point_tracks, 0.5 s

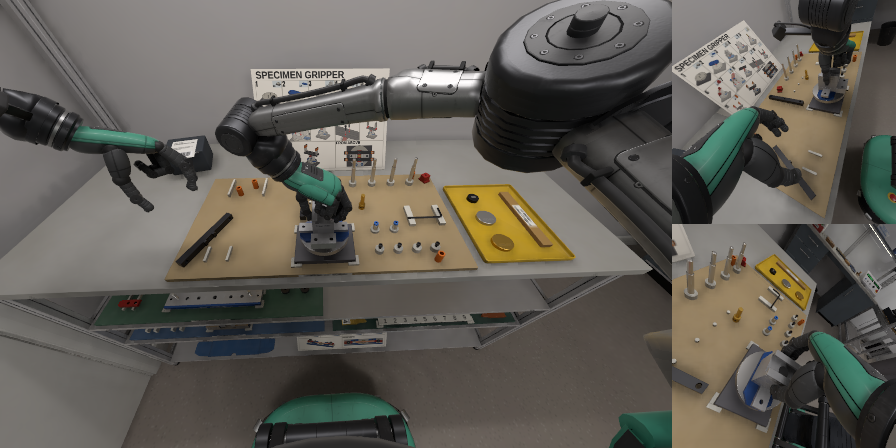R -27 -19 472, -1 67 74, 100 -3 4, 38, tips 15 20 124, 24 73 125, 6 73 125, -10 42 56, -22 42 51. L -308 -56 414, 25 80 55, -67 55 -49, 62, tips 15 -8 125, 24 -85 125, 6 -85 125, -10 -40 66, -21 -39 60. Base. Head -3 40. Camera 457, 1 -67 -74
0: (319.7, 164.7, 0.383)
1: (308.3, 214.3, 0.471)
2: (335.8, 213.5, 0.473)
3: (0.015, 0.020, 0.124)
4: (0.024, 0.073, 0.125)
5: (0.006, 0.073, 0.125)
6: (-0.010, 0.042, 0.056)
7: (-0.022, 0.042, 0.051)
10: (117.6, 125.1, 0.348)
11: (144.1, 203.7, 0.394)
12: (190.4, 182.2, 0.434)
13: (0.015, -0.008, 0.125)
14: (0.024, -0.085, 0.125)
15: (0.006, -0.085, 0.125)
16: (-0.010, -0.040, 0.066)
17: (-0.021, -0.039, 0.060)
base: (0.000, 0.000, 0.000)
head: (-0.052, 0.696)

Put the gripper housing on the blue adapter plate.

0: (320.2, 168.0, 0.388)
1: (312.4, 216.4, 0.476)
2: (332.6, 215.8, 0.478)
3: (0.018, 0.055, 0.113)
4: (0.022, 0.055, 0.121)
5: (0.005, 0.056, 0.119)
6: (-0.011, 0.041, 0.057)
7: (-0.021, 0.042, 0.051)
10: (117.4, 125.0, 0.347)
11: (144.0, 203.8, 0.394)
12: (190.3, 182.2, 0.434)
16: (-0.010, -0.040, 0.065)
